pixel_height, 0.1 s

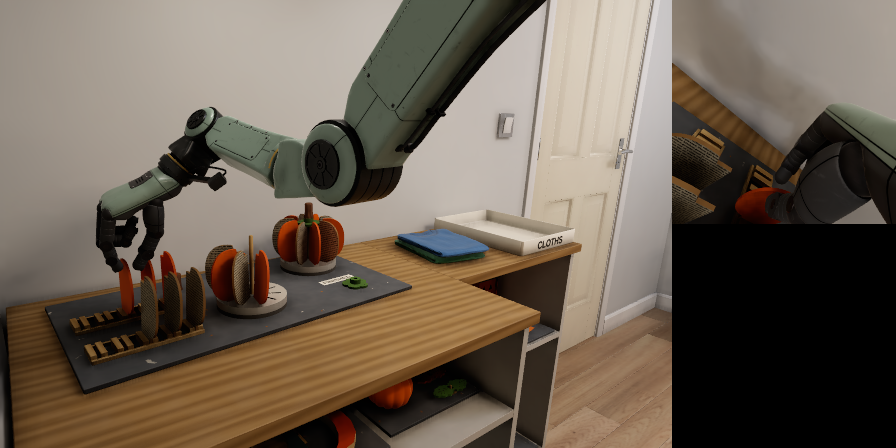R -350 260 754, -18 98 8, -85 -11 -52, 4, tips 20 40 149, 22 73 150, 8 52 90, -13 48 79. Base. Camera 386, 1 24 97, 100 -2 0

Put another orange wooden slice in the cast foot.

R127265117500500500496t500505500i500496500m500500500r500500500 B500500500
